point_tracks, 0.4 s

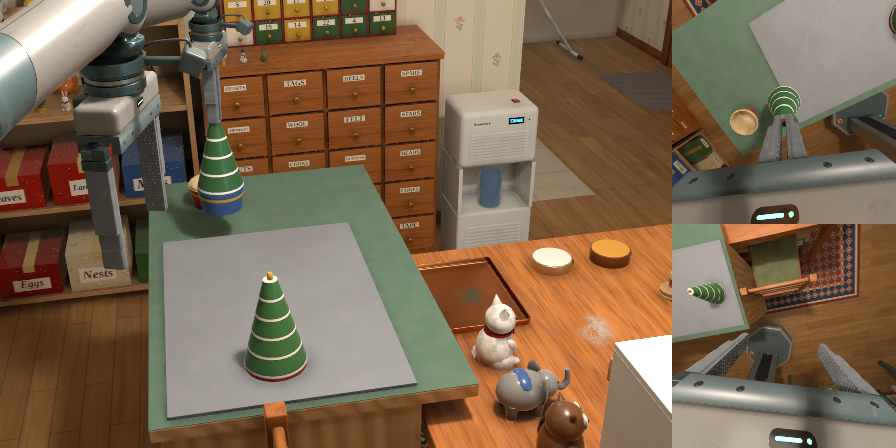R -227 4 1005, 2 88 47, -14 47 -87, 128. L -255 -226 1846, 2 89 46, -14 46 -88, 9. Base. Camera 947, -3 -88 -47
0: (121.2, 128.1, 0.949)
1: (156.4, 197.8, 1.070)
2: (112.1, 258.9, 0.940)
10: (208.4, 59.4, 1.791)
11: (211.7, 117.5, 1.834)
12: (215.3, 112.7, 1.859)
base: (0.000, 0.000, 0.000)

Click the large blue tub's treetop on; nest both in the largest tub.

0: (120.7, 128.3, 0.949)
1: (155.8, 198.1, 1.069)
2: (111.4, 259.1, 0.940)
10: (198.9, 40.7, 1.894)
11: (202.9, 95.4, 1.941)
12: (205.3, 92.3, 1.958)
